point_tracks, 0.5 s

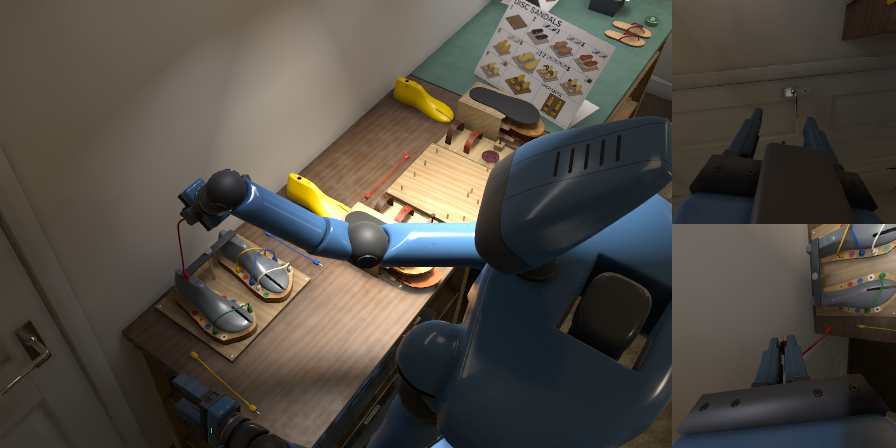R -313 -21 1426, -48 19 85, 63 76 19, 11. L -301 333 1303, -80 -39 46, -9 84 54, 60. Base. Camera 2285, 0 -67 -75
0: (207.2, 201.2, 1.324)
1: (184.5, 207.9, 1.423)
2: (194.1, 218.7, 1.429)
10: (225.6, 425.1, 1.248)
11: (181.9, 406.9, 1.324)
12: (180.5, 378.5, 1.281)
base: (0.000, 0.000, 0.000)

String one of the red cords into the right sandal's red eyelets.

0: (207.8, 200.6, 1.324)
1: (186.7, 209.3, 1.425)
2: (192.9, 216.4, 1.429)
10: (226.1, 424.4, 1.248)
11: (182.3, 406.3, 1.324)
12: (181.0, 377.9, 1.281)
base: (0.000, 0.075, 0.000)
